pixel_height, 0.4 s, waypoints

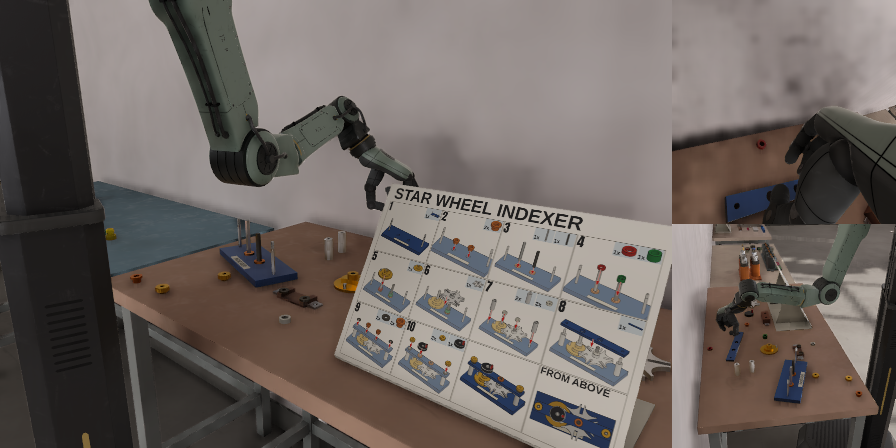R 133 318 1233, 0 100 0, 100 0 -10, 18, tips 23 30 128, 23 82 130, 8 53 89, -13 48 80. Base. Camera 442, 0 27 96, 100 1 0

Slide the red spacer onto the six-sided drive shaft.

R436244039500509500501t500499500i500500500m500500500r500500500 B500500500
